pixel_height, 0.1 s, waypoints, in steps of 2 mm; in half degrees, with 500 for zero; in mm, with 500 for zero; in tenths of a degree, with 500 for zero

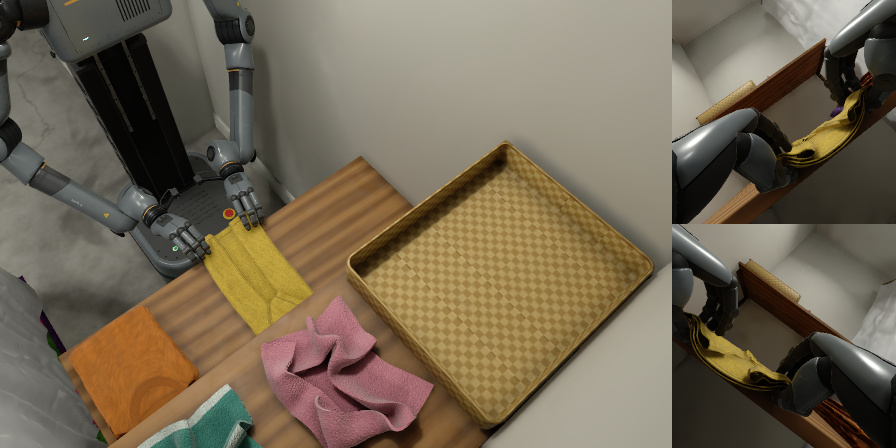R -308 1208 597, 62 57 -54, 44 -82 -36, 19, tips 17 29 123, 25 63 125, 6 66 124, -14 62 121. L -198 1214 686, 38 59 -71, -25 81 53, 21, tips 17 -27 123, 25 -65 124, 6 -64 124, -14 -62 121. Base. Camera 2010, 2 87 49, 100 -2 0

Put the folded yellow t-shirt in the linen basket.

R201250401500500500494t500503500i500496500m500496500r500496500 L248221398500500500491t500495500i500504500m500505500r500504500 B499500500
